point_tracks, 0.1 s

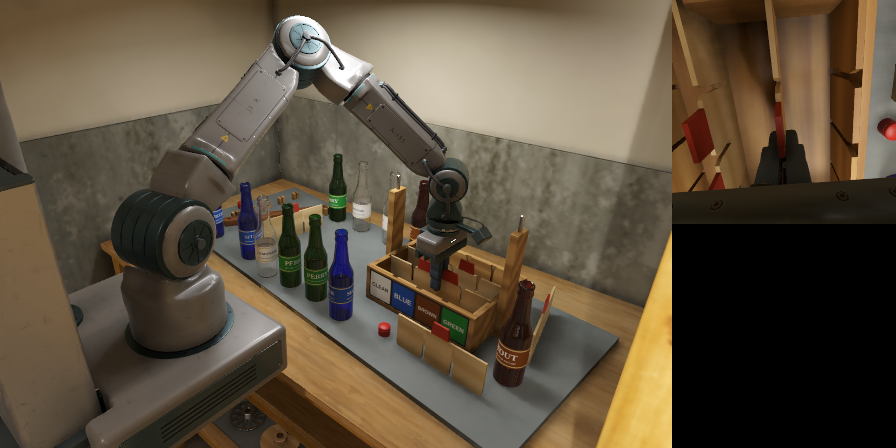R 208 120 994, 0 90 44, -72 31 -62, 3. Base. Camera 1477, 0 -90 -44
0: (442.4, 229.3, 0.940)
1: (440.0, 279.3, 1.001)
2: (433.2, 283.7, 0.986)
base: (0.000, 0.000, 0.000)

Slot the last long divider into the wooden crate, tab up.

0: (442.2, 229.9, 0.941)
1: (439.4, 280.2, 1.001)
2: (433.6, 284.0, 0.988)
